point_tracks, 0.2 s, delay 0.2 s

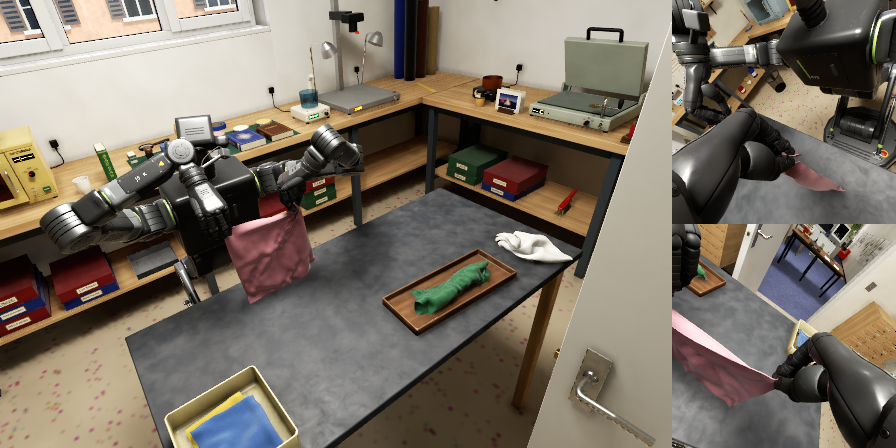R -290 20 1049, 15 84 53, 58 36 -73, 0, tips 15 43 125, 22 50 126, 7 51 127, -12 47 122, -27 49 109. L -119 -59 1147, 3 79 61, 100 -4 0, 0, tips 15 -40 125, 21 -53 127, 2 -49 125, -12 -47 122, -28 -49 109. Base. Camera 823, -8 -84 -54
0: (210.2, 190.5, 0.986)
1: (223.2, 229.3, 1.057)
2: (226.1, 232.1, 1.042)
3: (0.015, 0.043, 0.125)
4: (0.022, 0.050, 0.126)
5: (0.007, 0.051, 0.127)
6: (-0.012, 0.047, 0.122)
7: (-0.027, 0.049, 0.109)
10: (289.5, 165.7, 1.073)
11: (297.0, 202.2, 1.147)
12: (290.0, 202.5, 1.147)
13: (0.015, -0.040, 0.125)
14: (0.021, -0.053, 0.127)
15: (0.002, -0.049, 0.125)
16: (-0.012, -0.047, 0.122)
17: (-0.028, -0.049, 0.109)
base: (0.000, 0.000, 0.000)

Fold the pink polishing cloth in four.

0: (214.6, 202.3, 0.995)
1: (226.2, 239.0, 1.070)
2: (229.2, 242.2, 1.056)
3: (0.020, 0.078, 0.105)
4: (0.018, 0.029, 0.115)
5: (0.005, 0.037, 0.119)
10: (292.1, 176.0, 1.087)
11: (299.3, 211.4, 1.161)
12: (292.4, 211.7, 1.161)
13: (0.020, -0.078, 0.105)
14: (0.019, -0.029, 0.115)
15: (0.005, -0.039, 0.120)
